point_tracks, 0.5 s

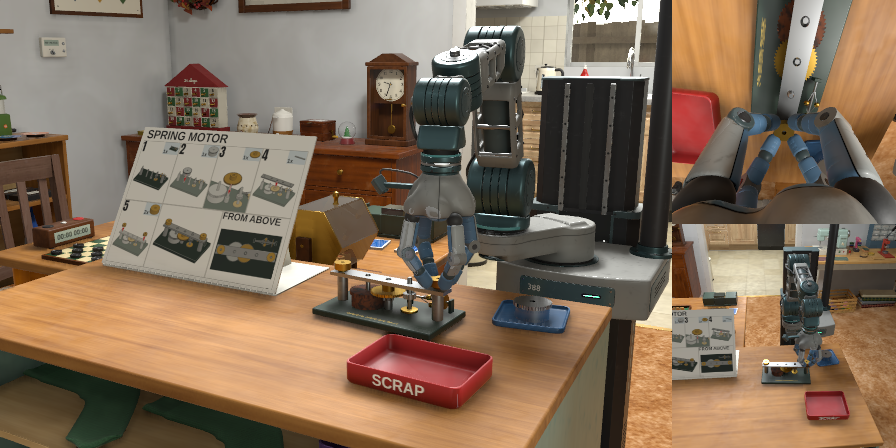R 156 78 1152, 1 97 23, 94 -9 33, 21, tips 0 -20 157, 20 0 157, 0 20 157, -20 0 157. Base. Camera 423, -1 -97 -23
0: (439.1, 196.9, 1.125)
1: (425.3, 275.8, 1.145)
2: (449.5, 272.8, 1.159)
3: (0.000, -0.020, 0.157)
4: (0.020, 0.000, 0.157)
5: (0.000, 0.020, 0.157)
6: (-0.020, 0.000, 0.157)
base: (0.000, 0.000, 0.000)

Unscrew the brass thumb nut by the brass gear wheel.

0: (439.1, 196.7, 1.125)
1: (423.5, 277.7, 1.135)
2: (450.8, 270.5, 1.170)
3: (0.000, -0.029, 0.158)
4: (0.028, 0.000, 0.157)
5: (0.000, 0.028, 0.158)
6: (-0.029, 0.000, 0.157)
